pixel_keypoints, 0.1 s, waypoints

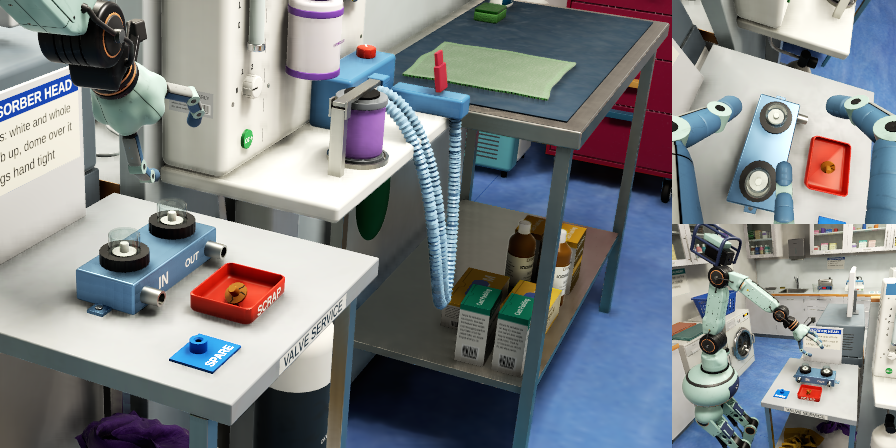R -232 -113 1449, 18 39 91, 81 46 -36, 85, tips 0 -50 146, 44 25 146, -44 25 146. Camera 1603, 6 -91 -41

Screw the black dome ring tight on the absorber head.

done
